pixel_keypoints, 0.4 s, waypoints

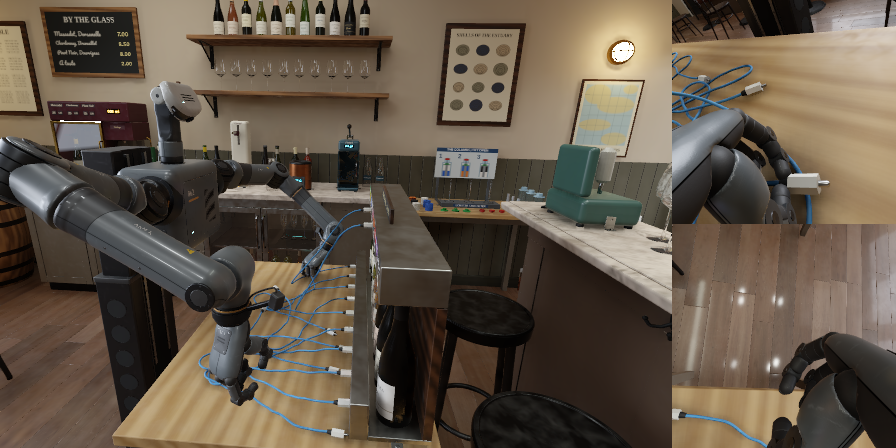R -143 283 654, 36 64 68, -47 75 -46, 11, tips 17 27 107, 26 66 109, 6 43 75, -13 41 67. L -109 217 1487, -11 86 49, 68 -29 67, 0, tips 16 -36 107, 25 -53 108, 6 -45 63, -13 -42 57. Base. Camera 636, 2 -96 -28

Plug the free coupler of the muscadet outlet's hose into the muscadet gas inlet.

R385687499428712501416740498t500500500i500500500m500500500r500500499 L470515473473548482470550485t502493497i500507496m500500500r500500500
